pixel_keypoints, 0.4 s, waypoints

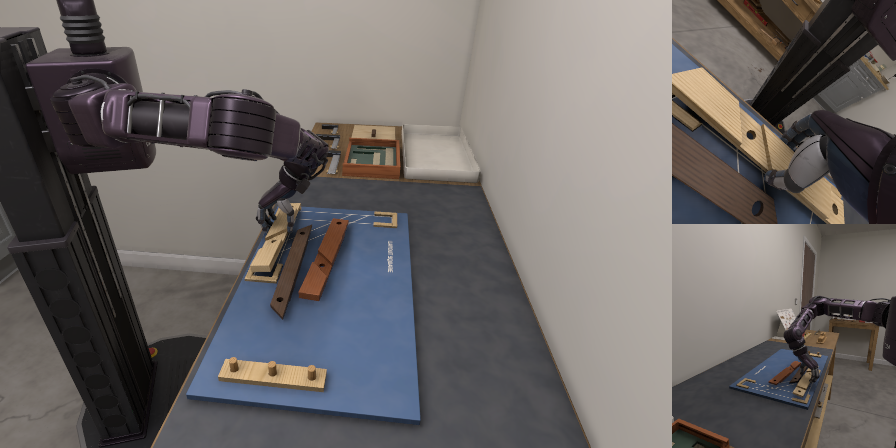R -130 10 941, 12 86 49, -99 5 15, 34, tips 13 15 104, 17 62 105, 3 62 105, -11 62 102, -23 56 92. Base. Camera 1406, 1 -85 -52

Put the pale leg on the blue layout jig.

R432438506451508508434510504t501527492i500484496m500491498r500497500l500500500 B500500500
